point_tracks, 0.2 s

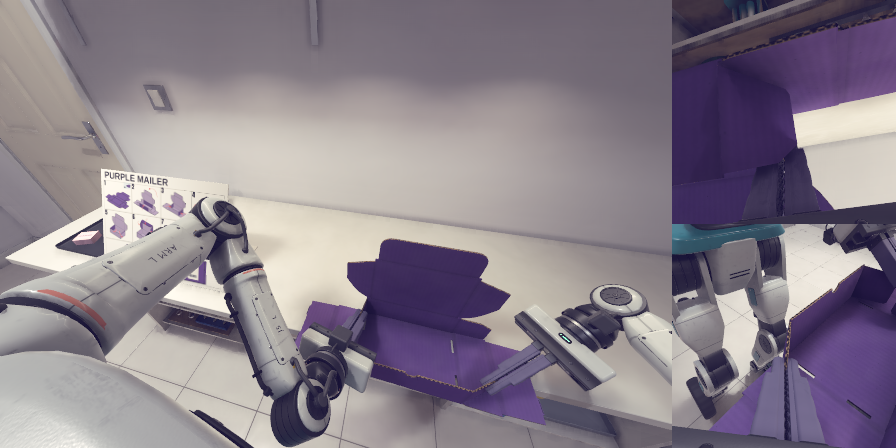R 291 303 429, -78 62 13, -33 -58 75, 2. L 57 218 535, 40 -11 91, -89 -28 36, 3. Base. Head 26 38. Camera 550, 0 -79 -62
0: (546.6, 349.5, 0.414)
1: (494.2, 390.6, 0.421)
2: (484.6, 377.8, 0.438)
10: (339.9, 346.5, 0.425)
11: (354.8, 313.8, 0.539)
12: (363.8, 318.0, 0.531)
base: (0.000, 0.000, 0.000)
head: (0.454, 0.665)

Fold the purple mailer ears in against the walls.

0: (546.1, 349.2, 0.414)
1: (493.4, 389.7, 0.423)
2: (484.5, 378.0, 0.438)
10: (339.6, 350.2, 0.428)
11: (354.6, 314.1, 0.540)
12: (364.7, 318.7, 0.531)
